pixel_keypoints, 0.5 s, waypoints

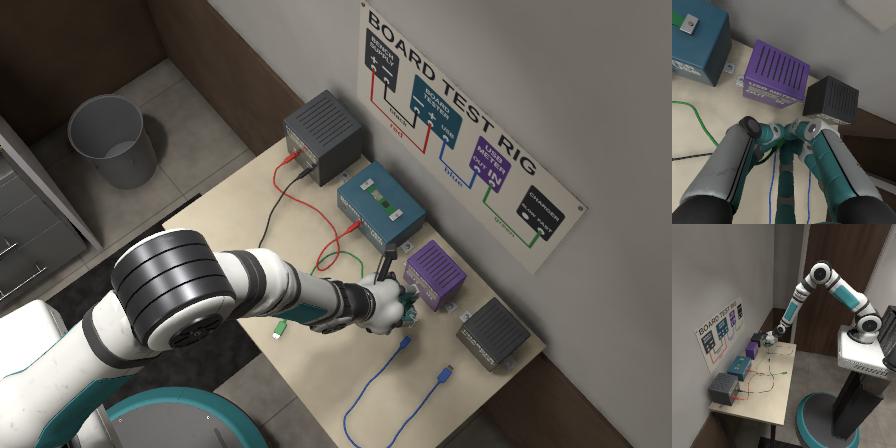R 127 146 1268, 56 8 82, 17 96 -20, 10, tips 0 -12 144, 10 -3 144, 5 8 143, -7 16 145, -14 -8 144. Base. Camera 1369, -1 -39 -92

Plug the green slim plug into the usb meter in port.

R559611503583590507588605509t500501500i497501499m499498499r501494498l503505498
